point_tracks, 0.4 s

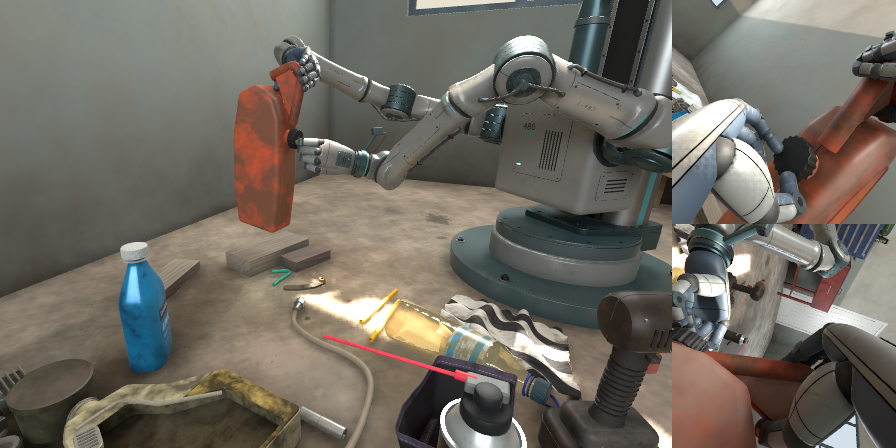R -100 -311 822, -40 64 -66, 89 11 -44, 57, tips 15 12 123, 21 85 123, 4 83 123, -12 80 119, -27 83 106. L -87 -187 857, -87 -25 42, 44 -3 90, 7, tips 17 -30 105, 18 -68 105, 7 -35 82, -9 -30 74, -18 -31 66. Camera 426, 2 -95 -32
0: (313.7, 65.6, 0.901)
1: (276.2, 85.5, 0.839)
2: (305.0, 83.5, 0.806)
3: (0.015, 0.012, 0.123)
4: (0.021, 0.085, 0.123)
5: (0.004, 0.083, 0.123)
6: (-0.012, 0.080, 0.119)
7: (-0.027, 0.083, 0.106)
10: (342.7, 151.9, 0.807)
11: (300.7, 144.1, 0.869)
12: (294.6, 142.2, 0.845)
13: (0.017, -0.030, 0.105)
14: (0.018, -0.068, 0.105)
15: (0.007, -0.035, 0.082)
16: (-0.009, -0.030, 0.074)
17: (-0.018, -0.031, 0.066)

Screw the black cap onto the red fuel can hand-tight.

0: (314.0, 65.2, 0.902)
1: (279.2, 84.8, 0.836)
2: (302.3, 83.2, 0.809)
3: (0.016, 0.052, 0.111)
4: (0.020, 0.069, 0.123)
5: (0.005, 0.069, 0.121)
6: (-0.012, 0.081, 0.119)
10: (346.9, 152.6, 0.802)
11: (307.5, 145.7, 0.878)
12: (294.8, 141.8, 0.828)
13: (0.015, -0.011, 0.111)
14: (0.015, -0.087, 0.112)
15: (0.007, -0.037, 0.087)
16: (-0.009, -0.031, 0.078)
17: (-0.018, -0.033, 0.069)
